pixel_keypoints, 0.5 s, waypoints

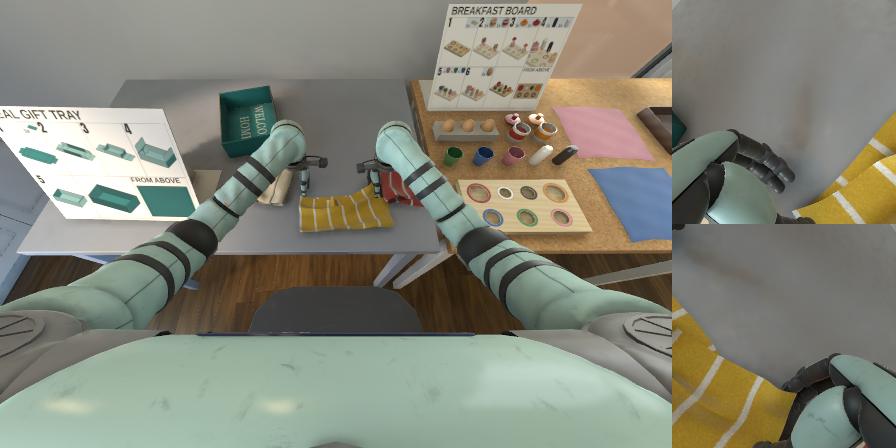R 116 -102 681, 7 78 63, -12 -62 78, 33, tips 13 17 104, 18 62 105, 3 62 105. L -94 -106 682, 1 78 62, 3 62 -78, 33, tips 13 -17 104, 18 -62 105, 3 -63 105. Base. Head 0 60. Camera 1403, 0 -43 -90

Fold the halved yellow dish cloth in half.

R537389512537450519534442503t500507500i499492501m500494500 L464389500468455495469440505t500500500i500500500m500501500 B500500500
